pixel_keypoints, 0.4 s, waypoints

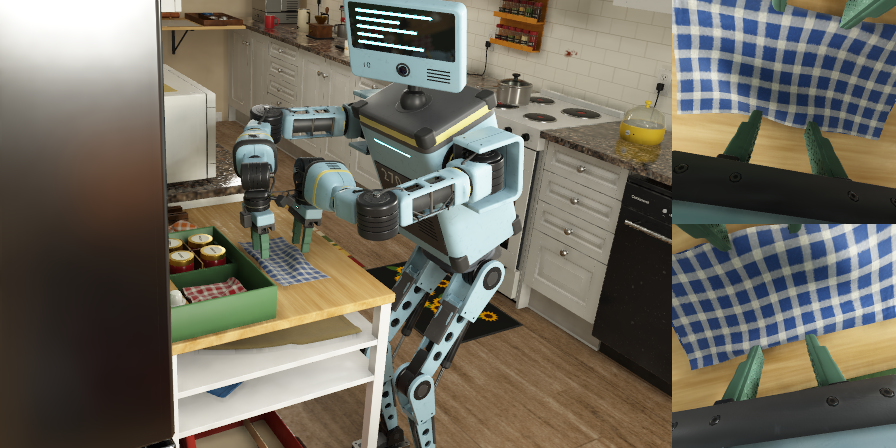R -199 67 1890, 2 91 42, 45 37 -81, 49. L -96 53 1937, -14 92 35, -44 -38 81, 50. Base. Camera 848, 6 -92 -39

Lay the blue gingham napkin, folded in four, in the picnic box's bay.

R423489507422543507431559507 L467480507457533506467549507 B500500500
